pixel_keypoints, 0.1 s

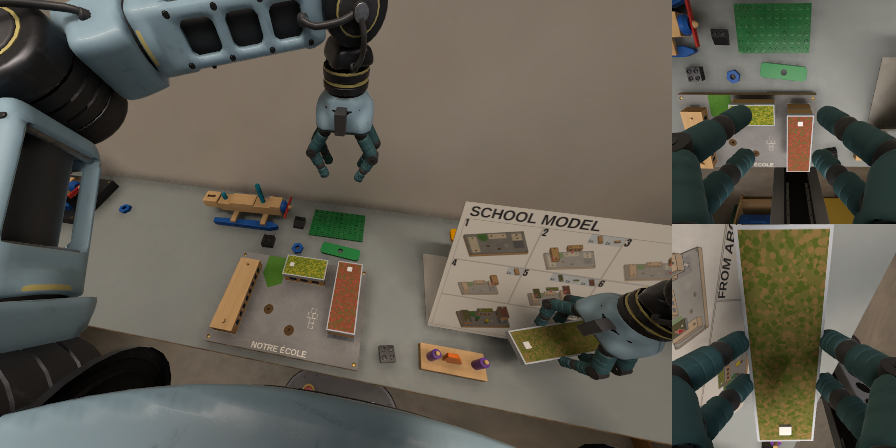R 395 199 416, 0 59 81, 14 80 -59, 46, tips 18 -31 130, 19 32 131, -19 32 131, -19 -31 131. L 13 -105 432, 0 59 80, 98 14 -11, 45, tips 19 31 131, 19 -30 131, -19 -30 131, -19 30 131. Base. Camera 590, 0 -59 -80

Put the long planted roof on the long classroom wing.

R794641500715647490736694511t500525492i500459483m500460483r500539484 L509311499525415499489409499t500500500i500500500m500500500r500501500 B500522500
